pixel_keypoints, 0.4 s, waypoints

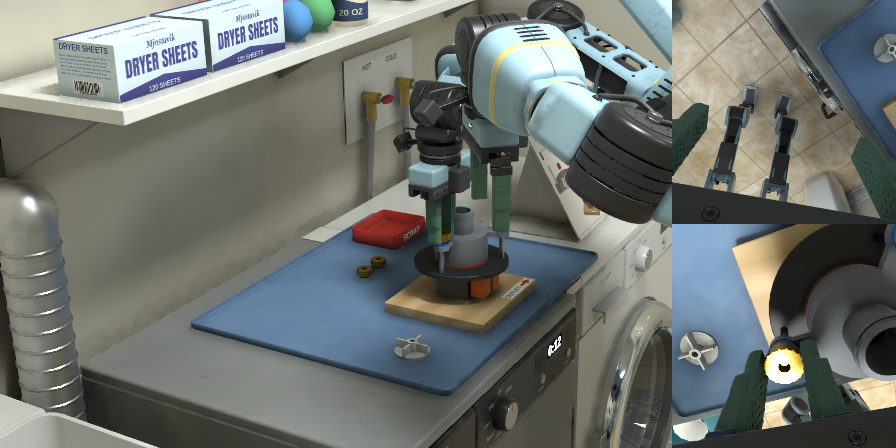R 166 14 1769, 4 93 35, 61 -31 73, 26. L 196 -24 1427, 5 94 35, -10 -35 93, 110. Base. Camera 794, -5 -94 -35

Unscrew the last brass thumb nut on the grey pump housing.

R602403499603521494604502505 L652334500 B500500500
